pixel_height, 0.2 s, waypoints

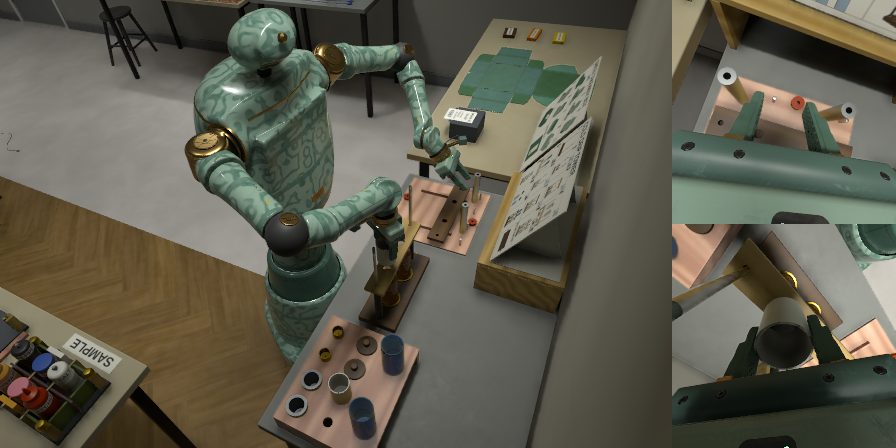R 27 984 845, 0 100 1, -53 -1 85, 53. L 316 1082 1201, 61 76 -24, -38 0 -93, 46. Base. Camera 1234, -8 72 69, 99 11 0

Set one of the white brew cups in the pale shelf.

R385248250499500499495 L464177113498482493500 B500500500
